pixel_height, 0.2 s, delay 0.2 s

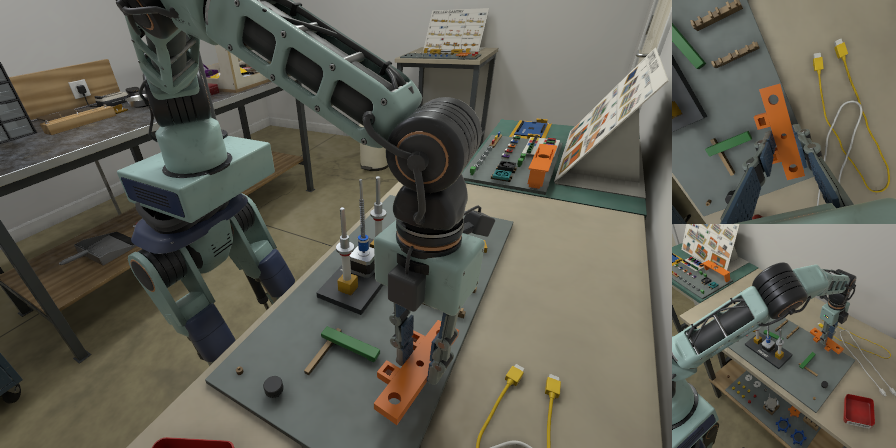R 77 400 307, 0 100 0, 77 -1 -64, 32. Base. Camera 475, -4 53 84, 100 7 0

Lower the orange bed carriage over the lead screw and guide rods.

R409276173500498500468 B500500500
